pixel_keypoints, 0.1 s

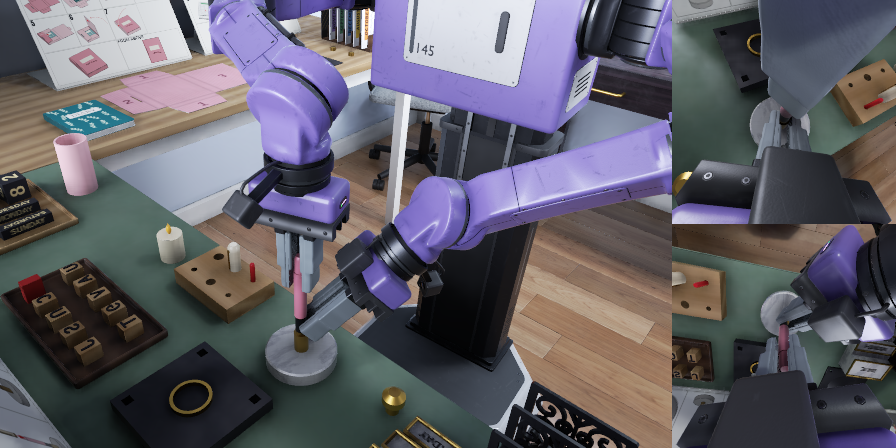R -40 58 627, -2 84 55, 93 22 -30, 14. L -28 119 670, -74 63 23, -21 -55 81, 12. Base. Camera 528, 3 -83 -55

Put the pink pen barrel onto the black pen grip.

R463436500459568503468582497 L551555500475637493477654507 B500500500
